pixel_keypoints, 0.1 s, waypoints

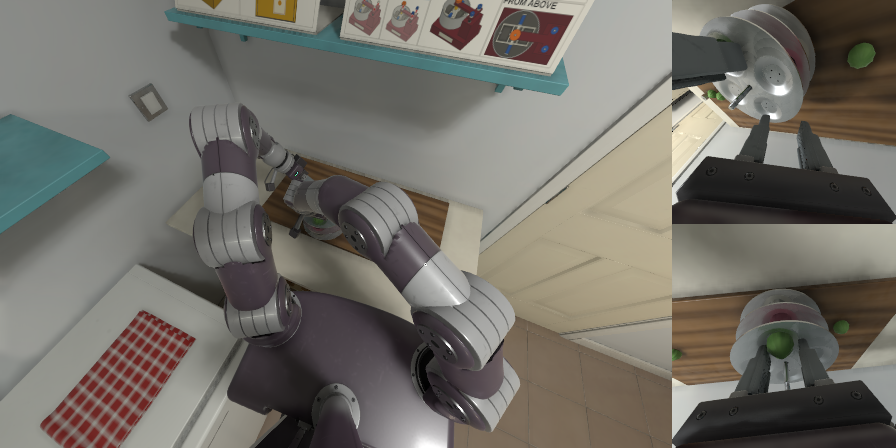R -59 -33 760, 12 16 98, -95 -26 16, 40. L -83 -139 791, 57 37 73, -52 -53 67, 40. Base. Head 18 57. Camera 770, 0 -54 -84

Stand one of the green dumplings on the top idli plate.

R473472499490488500473480500 L451411499472435500479445500 B500500500 E499500
